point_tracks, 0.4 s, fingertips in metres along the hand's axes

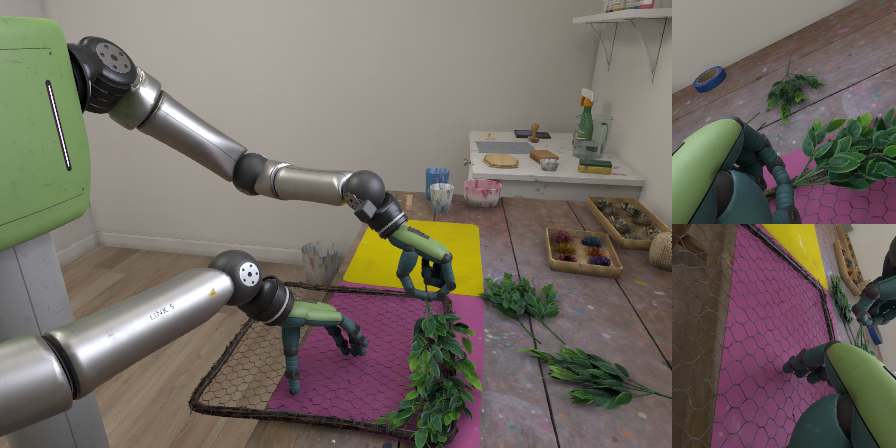R -20 222 719, 26 95 19, 71 -32 63, 96, tips 15 -12 123, 21 102 125, 4 106 125, -13 107 122, -28 104 102. L 159 134 782, 7 99 11, -97 4 25, 0, tips 18 -37 106, 19 -50 108, 6 -45 64, -10 -42 57, -21 -42 52. Camera 1293, -2 -93 -37
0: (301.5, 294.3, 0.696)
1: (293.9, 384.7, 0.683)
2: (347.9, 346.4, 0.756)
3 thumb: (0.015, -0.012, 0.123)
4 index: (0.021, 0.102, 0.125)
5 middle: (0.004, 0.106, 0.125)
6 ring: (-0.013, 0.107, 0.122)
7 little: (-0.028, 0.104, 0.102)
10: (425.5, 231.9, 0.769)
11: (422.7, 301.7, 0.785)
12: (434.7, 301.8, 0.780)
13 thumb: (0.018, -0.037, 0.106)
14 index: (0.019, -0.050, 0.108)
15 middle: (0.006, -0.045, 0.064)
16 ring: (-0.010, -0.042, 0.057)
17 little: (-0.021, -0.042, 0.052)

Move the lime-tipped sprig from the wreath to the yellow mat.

0: (302.0, 298.8, 0.698)
1: (295.6, 387.3, 0.687)
2: (345.3, 352.9, 0.754)
3 thumb: (0.018, -0.002, 0.125)
4 index: (0.022, 0.091, 0.128)
10: (427.0, 220.9, 0.802)
11: (425.1, 288.3, 0.816)
12: (436.8, 288.1, 0.811)
13 thumb: (0.018, -0.040, 0.104)
14 index: (0.020, -0.046, 0.105)
16 ring: (-0.010, -0.041, 0.058)
